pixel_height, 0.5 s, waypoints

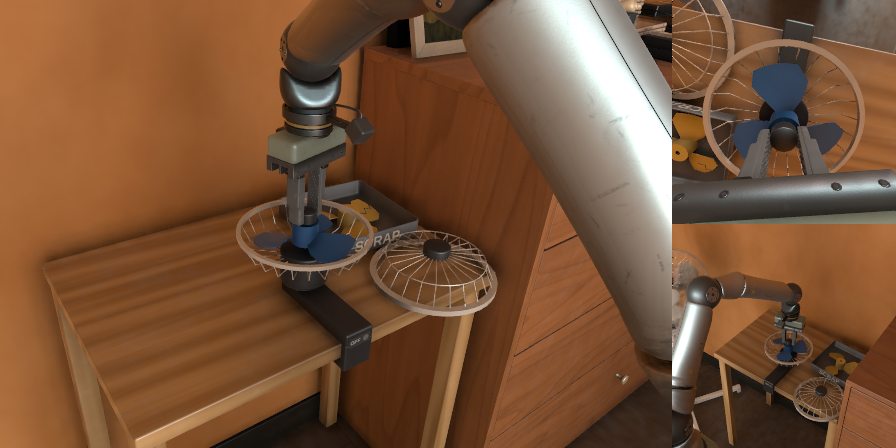R -21 379 705, 0 100 0, -61 0 -80, 29. Camera 521, 3 49 87, 100 -6 0

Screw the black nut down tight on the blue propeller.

R305210142500501499510
